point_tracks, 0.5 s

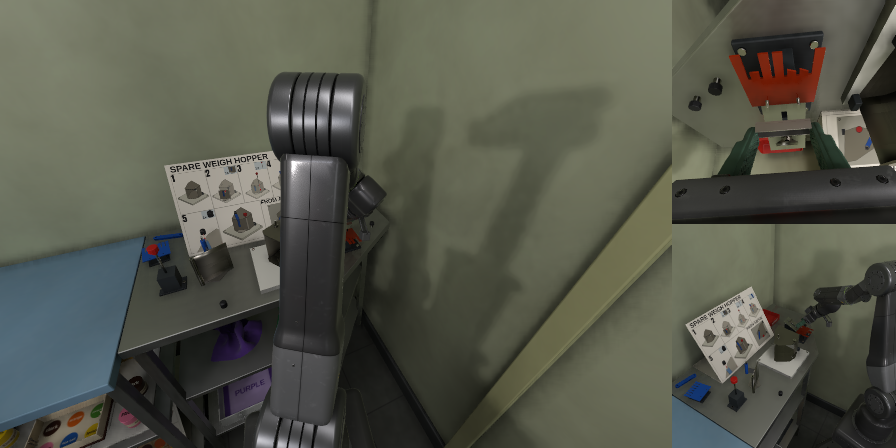R 23 -11 867, -26 27 93, -92 23 -32, 57. Base. Camera 601, 0 -81 -59
0: (353.7, 208.0, 0.756)
1: (352.3, 217.0, 0.879)
2: (331.4, 222.3, 0.855)
base: (0.000, 0.000, 0.000)

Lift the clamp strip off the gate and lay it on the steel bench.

0: (362.5, 191.2, 0.796)
1: (358.6, 202.4, 0.918)
2: (341.7, 206.3, 0.897)
